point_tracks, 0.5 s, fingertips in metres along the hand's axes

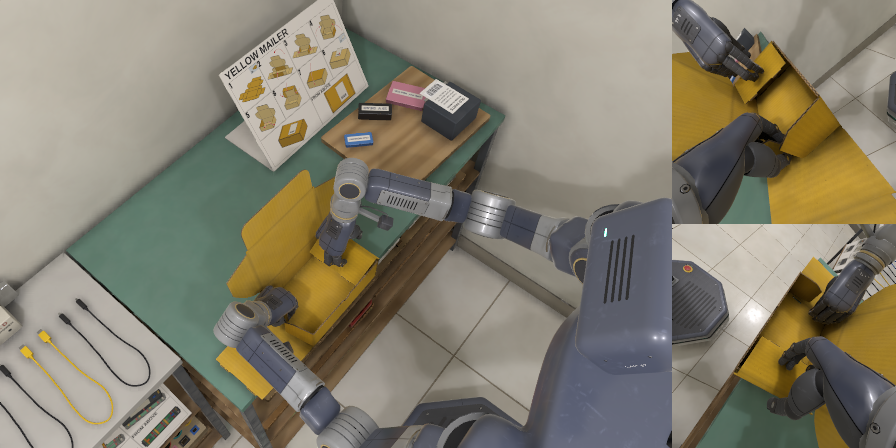R 31 55 1344, 27 22 94, -60 80 -1, 53, tips 15 12 125, 24 80 126, 6 80 125, -10 40 65, -22 39 59. L -124 221 1327, -6 47 88, -60 68 -41, 0, tips 15 -47 123, 21 -61 124, 4 -60 125, -12 -60 122, -28 -60 109. Base. Camera 2039, 0 -53 -85
0: (334.0, 236.5, 1.231)
1: (357.4, 234.2, 1.344)
2: (338.7, 259.2, 1.343)
3 thumb: (0.015, 0.012, 0.125)
4 index: (0.024, 0.080, 0.126)
5 middle: (0.006, 0.080, 0.125)
6 ring: (-0.010, 0.040, 0.065)
7 little: (-0.022, 0.039, 0.059)
10: (280.1, 300.3, 1.221)
11: (278.4, 321.8, 1.323)
12: (284.0, 315.2, 1.331)
13 thumb: (0.015, -0.047, 0.123)
14 index: (0.021, -0.061, 0.124)
15 middle: (0.004, -0.060, 0.125)
16 ring: (-0.012, -0.060, 0.122)
17 little: (-0.028, -0.060, 0.109)
base: (0.000, 0.000, 0.000)

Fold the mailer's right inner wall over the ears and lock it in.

0: (338.2, 231.9, 1.237)
1: (362.6, 228.6, 1.352)
2: (337.6, 260.7, 1.346)
3 thumb: (0.015, 0.003, 0.125)
4 index: (0.024, 0.091, 0.125)
5 middle: (0.006, 0.097, 0.124)
6 ring: (-0.010, 0.040, 0.066)
7 little: (-0.021, 0.039, 0.059)
10: (280.8, 302.7, 1.230)
11: (278.7, 324.6, 1.330)
12: (284.2, 318.1, 1.339)
13 thumb: (0.016, -0.055, 0.119)
14 index: (0.021, -0.056, 0.123)
15 middle: (0.004, -0.058, 0.124)
16 ring: (-0.012, -0.058, 0.121)
17 little: (-0.027, -0.061, 0.109)
